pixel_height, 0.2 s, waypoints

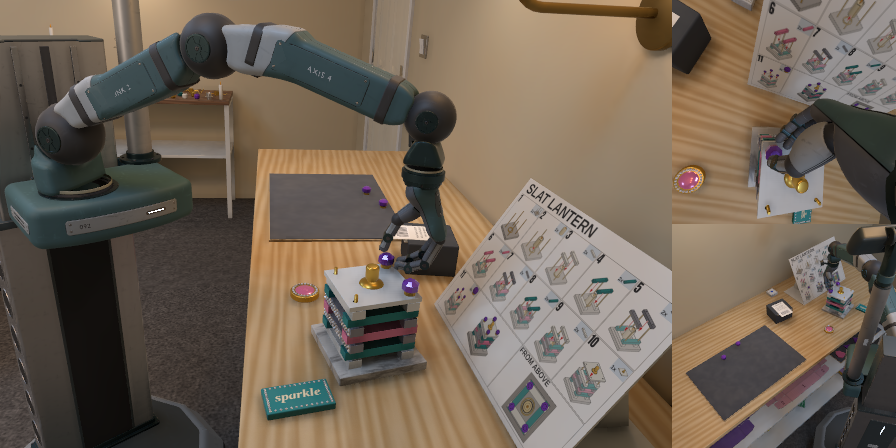R 117 384 794, -57 80 18, 76 60 -24, 21, tips 15 29 124, 21 65 125, 4 65 125. Base. Camera 545, 2 39 92, 100 -5 0

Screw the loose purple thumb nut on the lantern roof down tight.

R393250160500442500501t500499500i500500500m500500500 B500500500
